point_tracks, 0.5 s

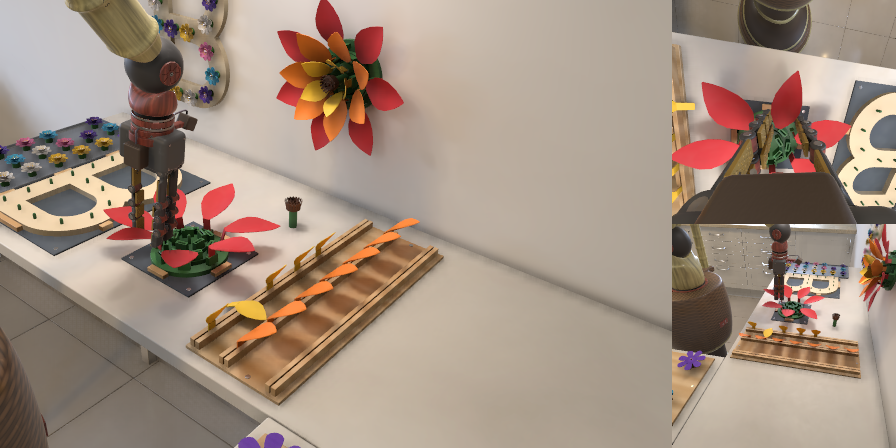R -308 3 1072, -17 84 52, -88 -36 30, 37. Base. Camera 647, 6 -86 -51
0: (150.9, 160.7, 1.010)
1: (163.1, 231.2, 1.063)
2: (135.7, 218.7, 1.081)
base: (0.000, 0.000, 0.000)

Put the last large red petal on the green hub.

0: (151.6, 165.9, 1.015)
1: (163.4, 235.8, 1.068)
2: (136.6, 223.4, 1.085)
